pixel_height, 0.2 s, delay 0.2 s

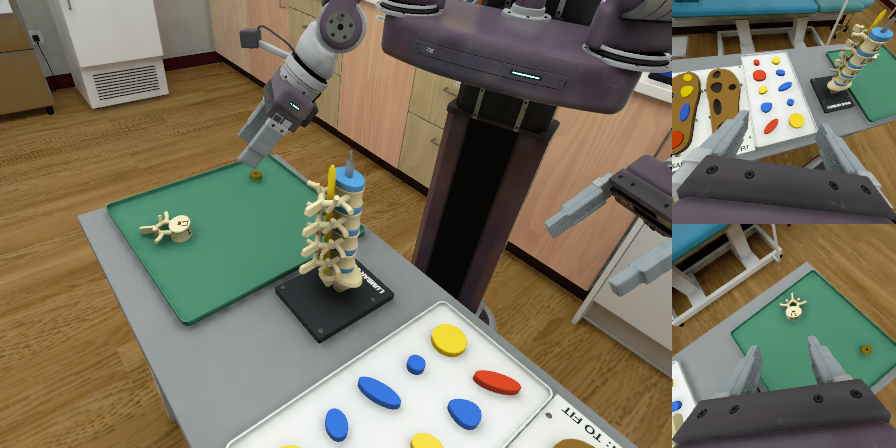R -113 331 590, -59 80 -11, -18 0 98, 64. L 313 316 360, -72 65 -24, -27 5 96, 94. Base. Camera 532, 4 63 77, 100 -6 0

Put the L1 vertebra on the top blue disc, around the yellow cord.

R189169147499511505500 L586250216 B500500500
